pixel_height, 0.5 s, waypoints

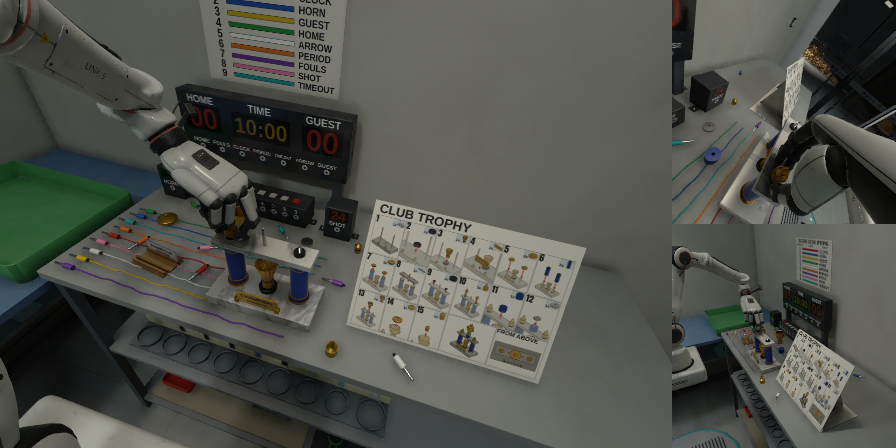R -192 435 516, 0 100 -1, 96 0 -27, 29, tips 20 41 177, 34 90 178, 9 91 178, -15 60 80, -32 59 72. Base. Camera 634, 5 62 78, 100 -8 0

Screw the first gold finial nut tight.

R229226200500405501503t501499500i500502500m500502500r500498511l501498509 B500500500
